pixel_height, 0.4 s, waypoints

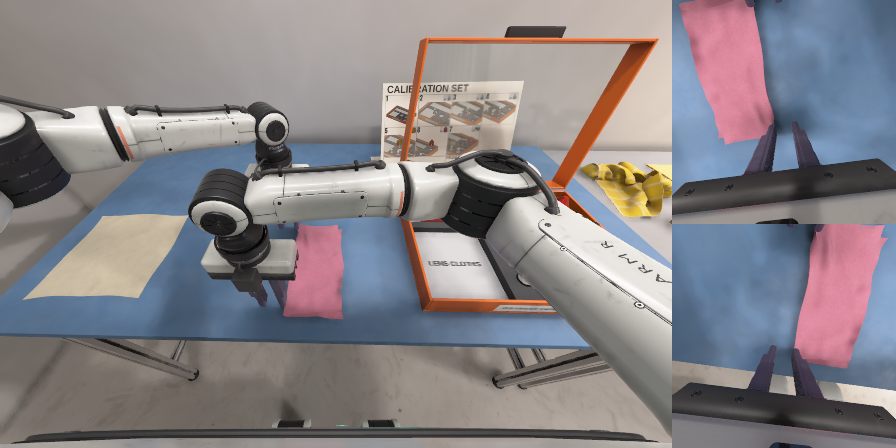R -127 433 190, 0 100 0, 100 0 -2, 29. L -123 434 395, 0 100 0, -100 0 1, 29. Base. Head 0 48. Camera 473, 0 74 67, 100 0 0

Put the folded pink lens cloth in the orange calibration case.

R278295048500489500505 L286221047500489500503 B500500500
